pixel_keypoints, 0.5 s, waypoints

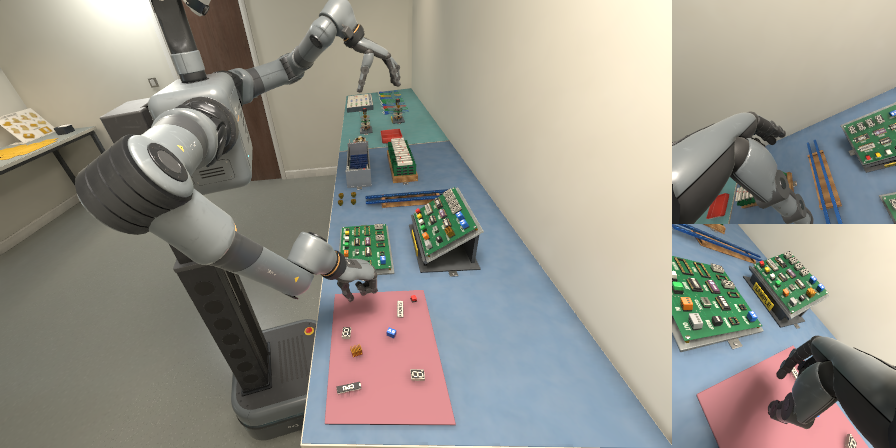R 60 176 781, 13 82 56, 92 -31 25, 18, tips 17 22 124, 26 70 125, 6 44 75, -13 40 67. L 131 -429 941, 12 82 56, -97 22 -11, 96, tips 17 13 122, 29 -106 123, 6 -107 125, -18 -107 121. Base. Camera 1509, -12 -82 -56

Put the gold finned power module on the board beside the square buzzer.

R513612369511667388527665373t500500500i500500500m500500500r500500500 L539224500 B500500500
